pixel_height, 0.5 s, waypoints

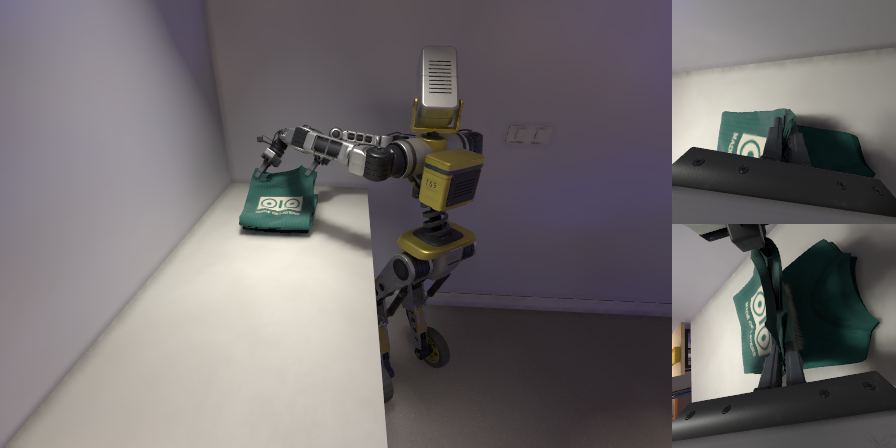R -113 521 1338, -57 71 -41, 3 52 86, 7. L -332 529 1328, -57 71 -41, 4 52 85, 7. Base. Camera 685, 1 50 87, 100 -2 0

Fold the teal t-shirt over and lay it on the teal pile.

R308176141499501498499 L259178134501501502498 B500500500
